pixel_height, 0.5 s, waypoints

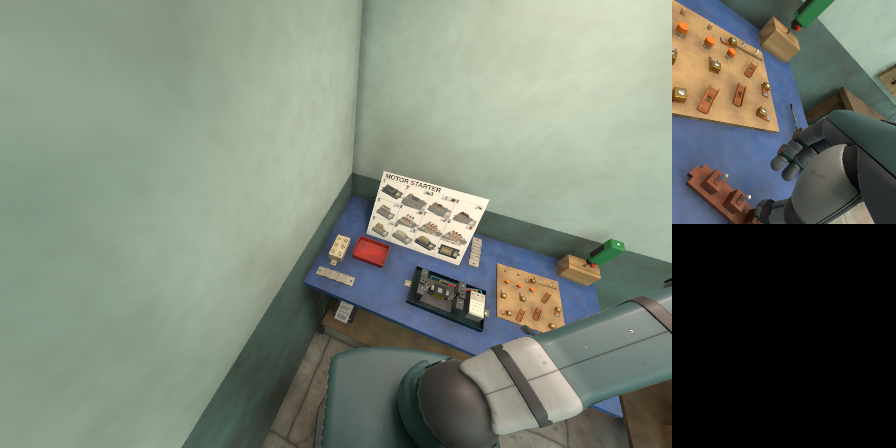R 656 853 172, 6 99 -10, 91 -1 42, 31, tips 15 24 124, 24 69 125, 6 69 125. Base. Camera 956, 0 78 63, 100 0 0

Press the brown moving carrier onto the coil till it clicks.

R540356063499499500501t500500500i500501501m500501501 B500500500
